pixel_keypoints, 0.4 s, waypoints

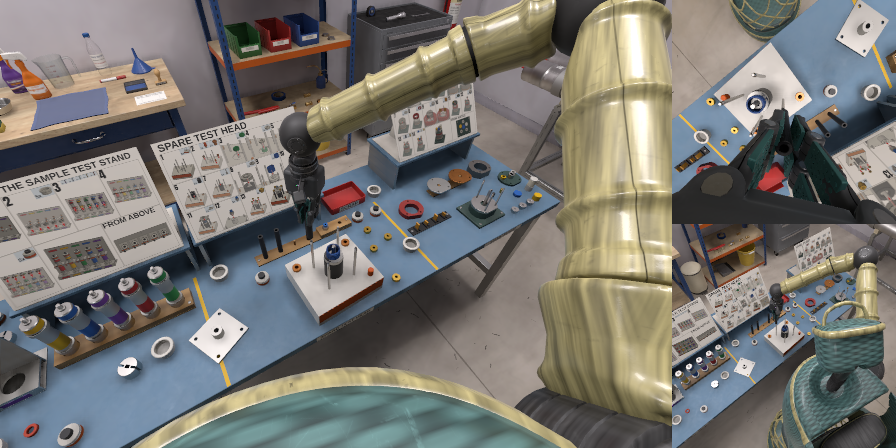R -71 -26 801, 0 67 75, -93 -28 24, 12. Head -16 48. Camera 884, 0 -67 -74

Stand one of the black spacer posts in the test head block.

R472475596478522588471518585
